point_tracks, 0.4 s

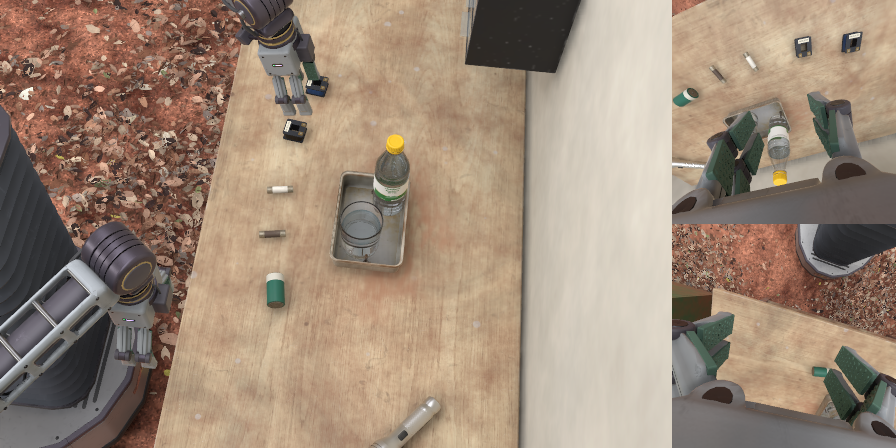R -287 156 1383, -1 48 88, 12 -87 48, 112. L -63 -236 1587, 22 50 84, 15 -87 48, 66. Camera 1528, 1 -48 -88
0: (133.8, 292.0, 1.278)
1: (138.8, 364.8, 1.351)
2: (157.4, 285.6, 1.414)
10: (280.7, 44.2, 1.486)
11: (303.6, 70.3, 1.607)
12: (295.1, 109.2, 1.566)

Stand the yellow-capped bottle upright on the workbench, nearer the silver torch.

0: (133.5, 291.9, 1.278)
1: (138.6, 364.8, 1.351)
2: (157.3, 285.5, 1.415)
10: (309.4, 63.9, 1.479)
11: (351.3, 88.0, 1.583)
12: (341.2, 127.5, 1.542)
